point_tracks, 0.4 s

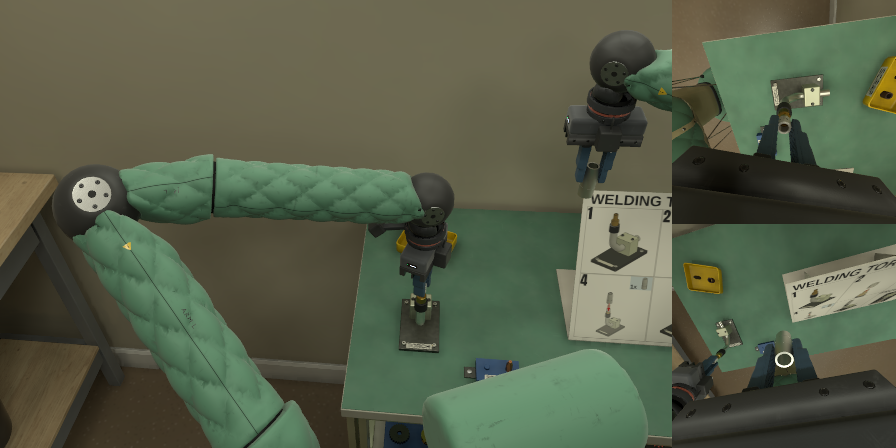R 429 -84 1044, 6 73 68, 99 5 -14, 24. L 159 113 1143, 6 73 68, 46 -63 63, 16. Camera 1038, -6 -73 -68
0: (606.8, 112.1, 0.963)
1: (576.2, 172.4, 1.047)
2: (603.6, 173.4, 1.041)
10: (423.7, 237.6, 1.061)
11: (424.8, 277.3, 1.154)
12: (417.4, 290.9, 1.131)

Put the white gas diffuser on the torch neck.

0: (606.9, 112.0, 0.962)
1: (583.7, 172.6, 1.045)
2: (596.1, 173.0, 1.043)
10: (423.4, 242.6, 1.069)
11: (426.0, 278.7, 1.168)
12: (415.6, 298.3, 1.135)
